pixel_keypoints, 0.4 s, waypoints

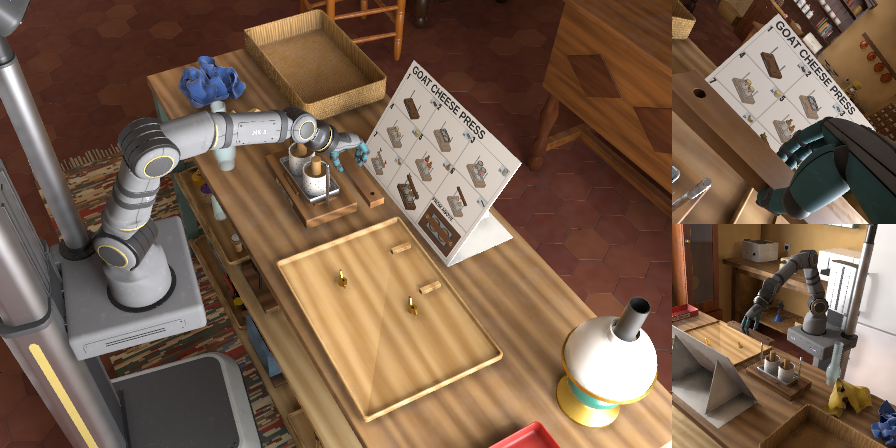R 31 -136 1594, 12 62 78, 88 -42 20, 29, tips 13 17 104, 18 58 105, 3 58 105. Camera 2084, 1 -67 -74

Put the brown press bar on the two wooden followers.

R473304530473367529486359527t502524493i499486496m500492497
